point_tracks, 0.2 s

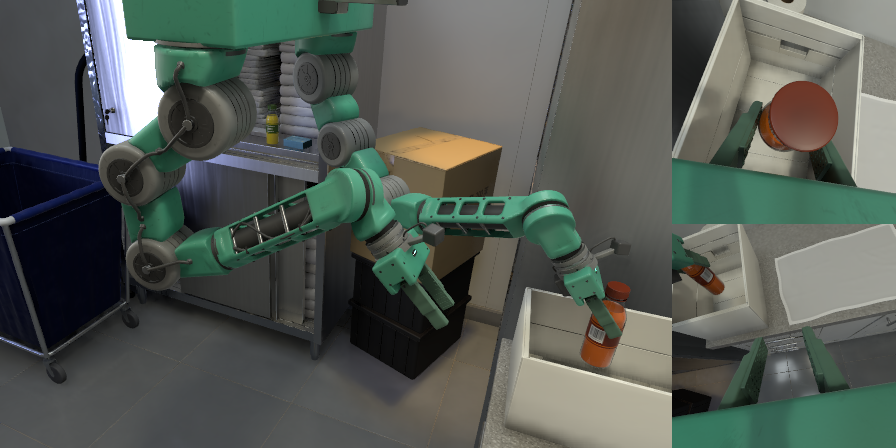R 174 145 780, 61 78 9, -36 38 -85, 46. L 511 185 904, 57 81 14, -35 39 -85, 54. Base. Camera 729, 4 -90 -43
0: (398.8, 255.4, 0.769)
1: (447.8, 303.2, 0.808)
2: (440.5, 325.7, 0.752)
10: (579.2, 271.5, 0.888)
11: (614.5, 335.1, 0.873)
12: (609.4, 312.4, 0.936)
base: (0.000, 0.000, 0.000)

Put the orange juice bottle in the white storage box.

0: (399.1, 255.3, 0.769)
1: (448.0, 303.2, 0.808)
2: (440.8, 325.7, 0.752)
10: (576.0, 297.1, 0.909)
11: (610.5, 358.9, 0.895)
12: (606.0, 336.5, 0.954)
